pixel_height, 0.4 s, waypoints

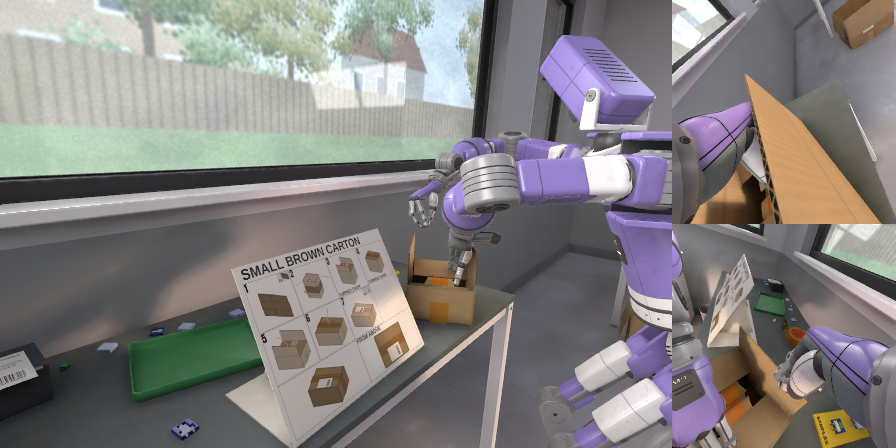R 279 244 1121, 5 96 -28, -97 -2 -24, 0, tips 13 42 122, 22 49 125, 3 51 126, -13 51 122. L 366 382 1041, -11 99 7, -35 2 -93, 96, tips 14 9 123, 21 -106 124, 4 -108 125, -12 -107 121. Base. Camera 477, 0 22 98, 100 -2 0

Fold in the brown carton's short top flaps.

R404224228507442510500t501500500i500502501m501499500r501501500 L457276090499500500499t504499500i500500500m501503501r500499500 B500500500
